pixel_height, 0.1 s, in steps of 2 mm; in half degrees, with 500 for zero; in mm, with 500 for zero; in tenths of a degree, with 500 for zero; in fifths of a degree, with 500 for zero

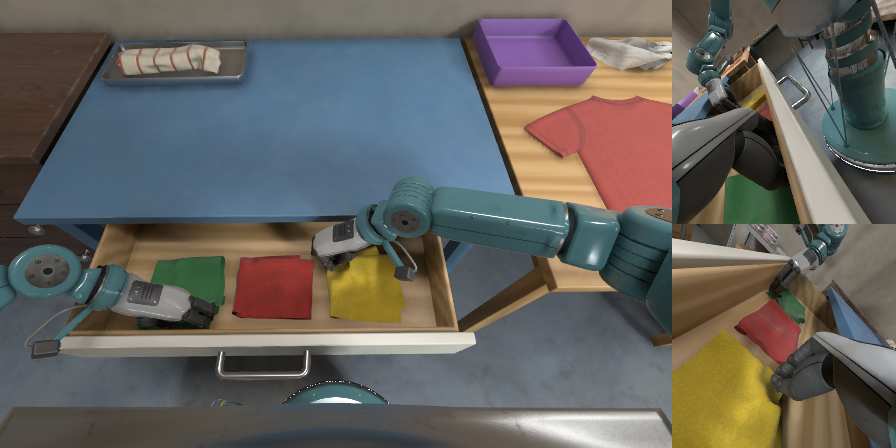R -5 574 240, -4 100 0, -100 -4 7, 0, tips 13 44 123, 22 49 125, 4 52 124. L -258 568 122, 6 99 -11, -100 5 -8, 29, tips 15 -25 124, 21 -69 125, 4 -68 125. Base. Head 0 60. Camera 1254, 0 87 50, 100 0 0

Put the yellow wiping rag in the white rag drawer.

R331263339t503511496i499492497m500499499 L189324342500500500499t500500500i500500500m500500500 B500500500
